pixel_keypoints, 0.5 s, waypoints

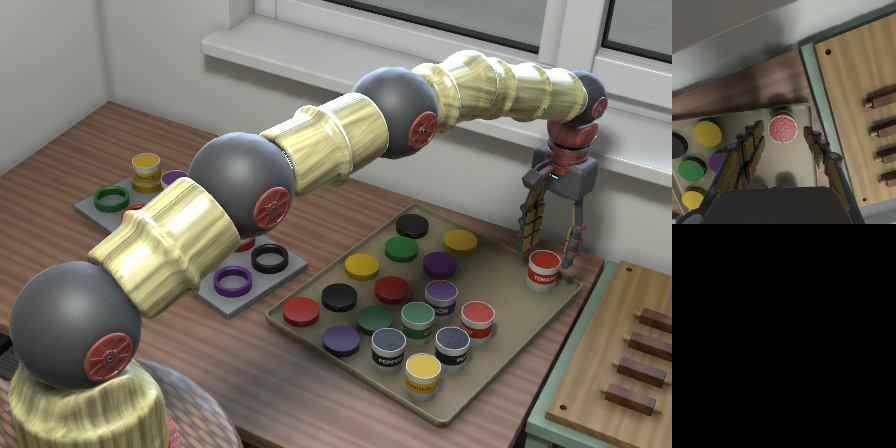R 348 37 1669, -3 80 60, 70 44 -56, 63. Base. Camera 1117, 2 -80 -60

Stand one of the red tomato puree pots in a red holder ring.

R719464511688535511728569511 B500500500
